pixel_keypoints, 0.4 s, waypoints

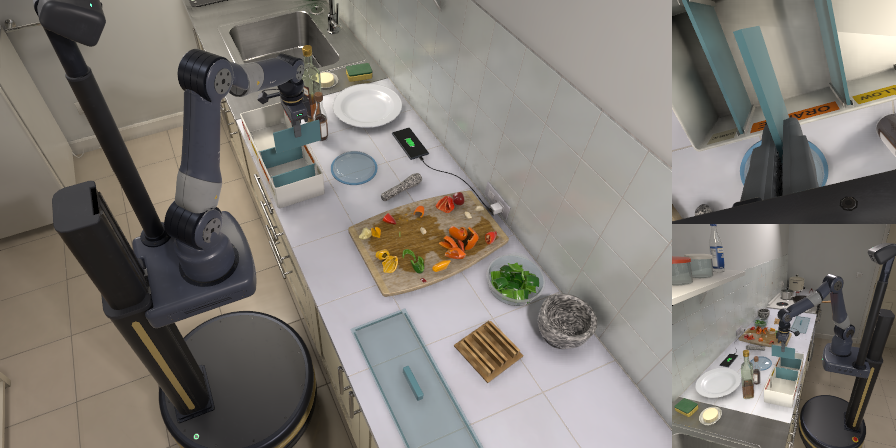R -119 -281 1602, 4 64 77, -38 -70 60, 3. Base. Camera 1226, -4 -64 -77

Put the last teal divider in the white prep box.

R426281559433329558431325554
